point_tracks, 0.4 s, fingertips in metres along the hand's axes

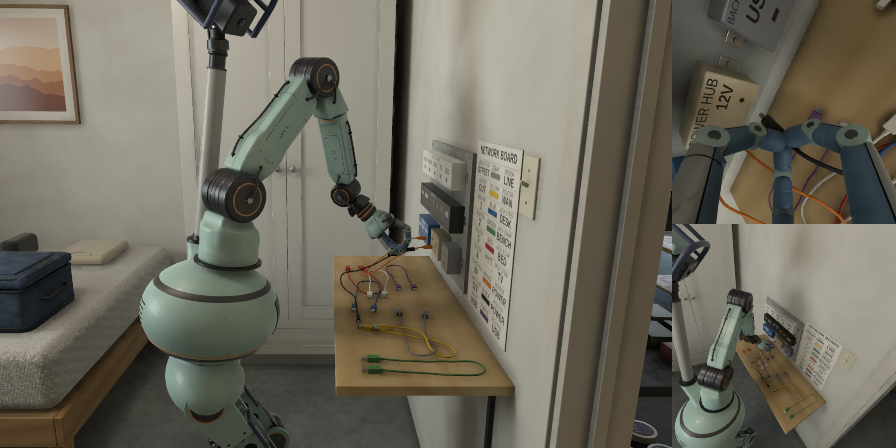R 209 78 1512, 71 70 8, -69 69 22, 0, tips 0 -7 130, 9 3 133, -8 3 133. Base. Camera 1344, 1 -97 -23
0: (376.1, 221.2, 1.503)
1: (406.9, 246.7, 1.510)
2: (402.0, 251.3, 1.515)
3 thumb: (0.000, -0.007, 0.130)
4 index: (0.009, 0.003, 0.133)
5 middle: (-0.008, 0.003, 0.133)
base: (0.000, 0.000, 0.000)

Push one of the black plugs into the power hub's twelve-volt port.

0: (389.2, 223.4, 1.506)
1: (419.4, 248.2, 1.522)
2: (414.0, 253.2, 1.525)
3 thumb: (0.000, 0.002, 0.124)
4 index: (-0.010, -0.006, 0.117)
5 middle: (0.011, -0.007, 0.116)
